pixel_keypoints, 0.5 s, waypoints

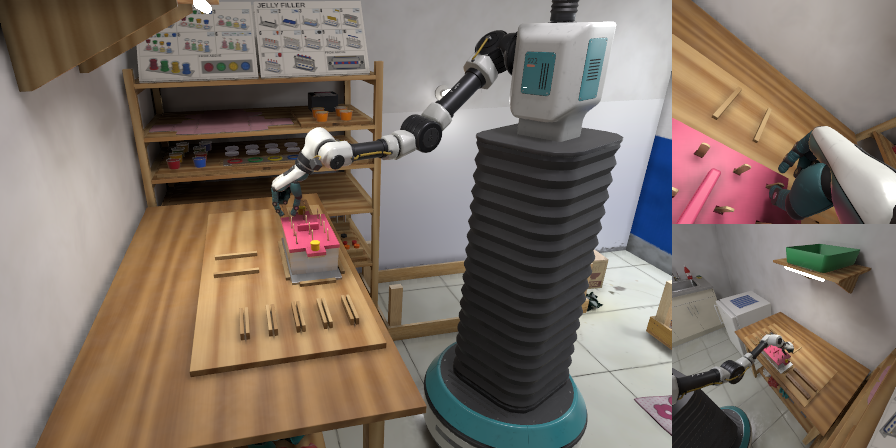R -142 -36 1348, 1 90 43, -100 5 -7, 8, tips 15 30 124, 15 63 125, 6 43 74, -10 40 66, -22 39 60. Base. Camera 630, -2 -92 -39

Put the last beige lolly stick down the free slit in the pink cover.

R455390499460450498454451498t500500499i500500500m500500500r500500500l500500500 B500500500
